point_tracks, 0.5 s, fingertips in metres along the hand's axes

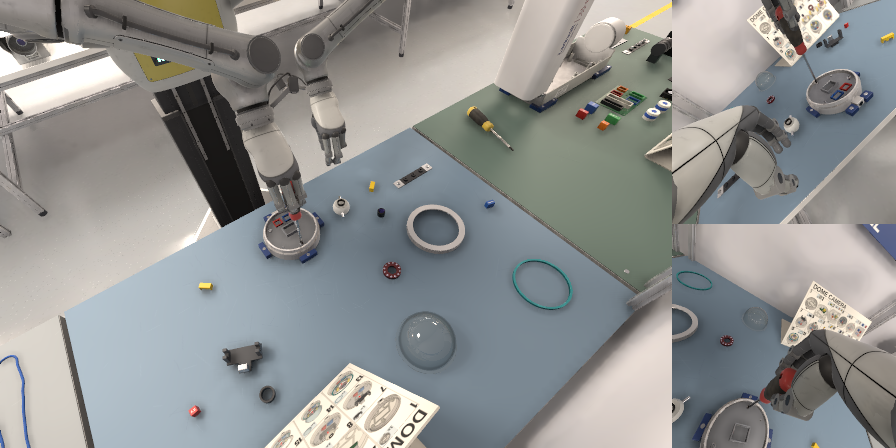R -87 -56 667, 6 57 82, 40 74 -55, 26, tips 15 28 134, 25 69 135, 7 70 135, -11 65 132. L -23 -187 892, 4 58 81, -40 -73 55, 42, tips 14 -22 134, 26 -80 135, 7 -80 135, -11 -44 71. Base. Camera 705, -4 -59 -81
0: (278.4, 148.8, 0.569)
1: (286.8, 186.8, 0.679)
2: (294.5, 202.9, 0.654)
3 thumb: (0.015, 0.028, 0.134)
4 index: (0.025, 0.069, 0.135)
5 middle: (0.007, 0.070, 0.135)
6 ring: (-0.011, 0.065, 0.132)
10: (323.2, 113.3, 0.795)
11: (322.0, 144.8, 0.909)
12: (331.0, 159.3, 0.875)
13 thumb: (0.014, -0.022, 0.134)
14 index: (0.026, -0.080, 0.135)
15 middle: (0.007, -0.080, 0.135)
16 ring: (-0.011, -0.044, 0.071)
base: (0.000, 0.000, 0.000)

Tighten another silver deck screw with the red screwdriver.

0: (279.9, 148.7, 0.570)
1: (296.4, 191.1, 0.673)
2: (285.3, 200.5, 0.659)
3 thumb: (0.008, 0.046, 0.129)
4 index: (0.023, 0.058, 0.133)
5 middle: (0.007, 0.065, 0.133)
10: (323.5, 113.2, 0.795)
11: (322.2, 144.7, 0.910)
12: (331.2, 159.2, 0.875)
14 index: (0.026, -0.079, 0.135)
15 middle: (0.007, -0.079, 0.135)
